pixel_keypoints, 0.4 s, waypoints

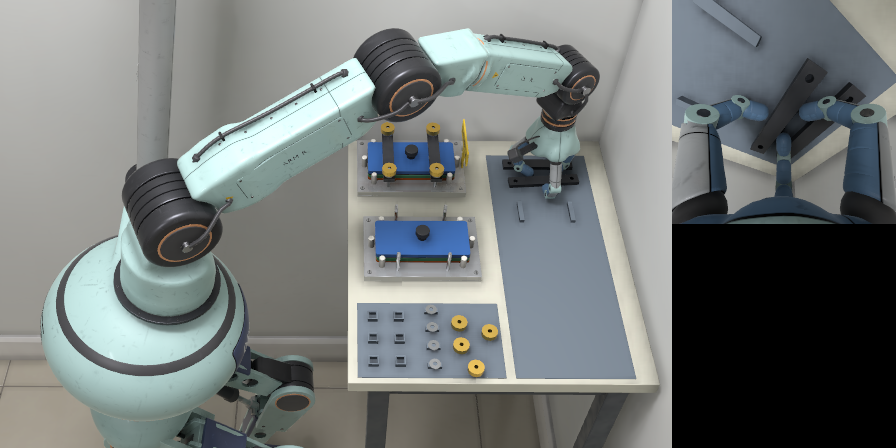R 380 -81 1643, 1 64 76, -7 -76 64, 38, tips 0 -27 133, 23 13 133, -23 13 132. Base. Camera 1209, -1 -64 -77

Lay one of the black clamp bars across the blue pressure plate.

R716364501707448503701420499t500505500i495498500m504498501 B500500500
